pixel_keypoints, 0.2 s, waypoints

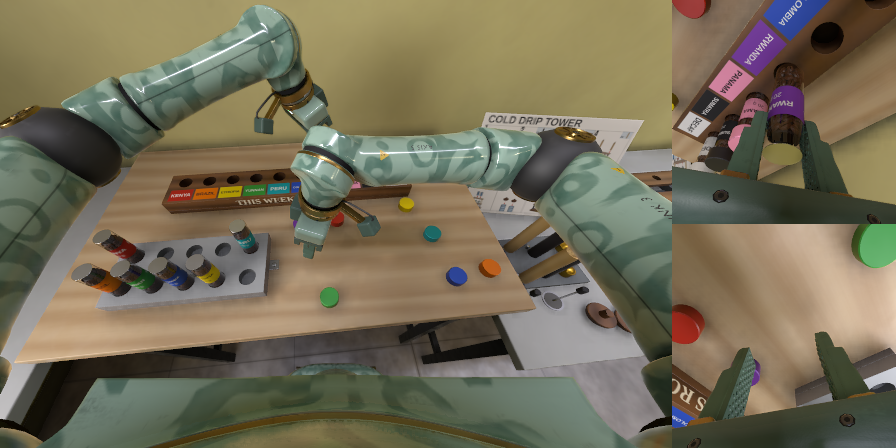R -45 32 455, -17 51 84, -24 81 -54, 54. L -35 -183 508, 28 36 89, -58 -68 45, 29. Base. Head 0 56. Camera 452, 0 -56 -83

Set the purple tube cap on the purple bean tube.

R481473502481502502469548502 L463310507481371502491385510 B500500500
